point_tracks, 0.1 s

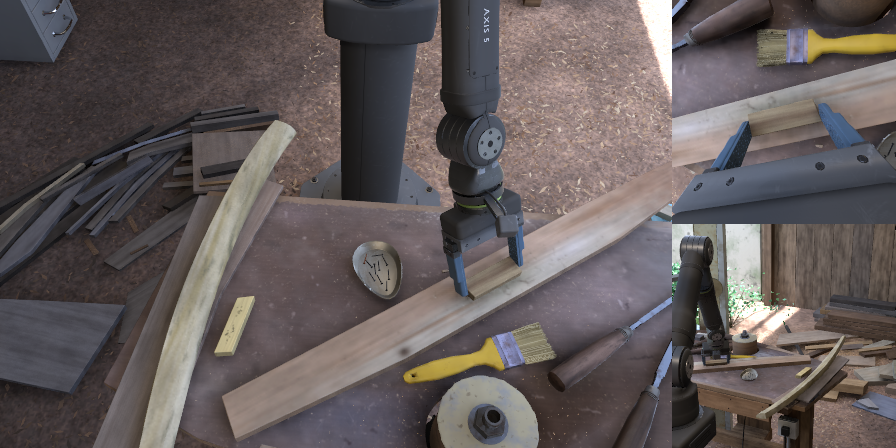R 233 73 865, 24 84 48, -87 40 -27, 94. Camera 795, -1 -57 -82
0: (478.6, 203.2, 0.808)
1: (517.5, 255.3, 0.881)
2: (457.3, 287.3, 0.850)

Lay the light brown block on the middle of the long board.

0: (478.5, 203.3, 0.808)
1: (521.5, 253.2, 0.883)
2: (453.0, 289.6, 0.848)
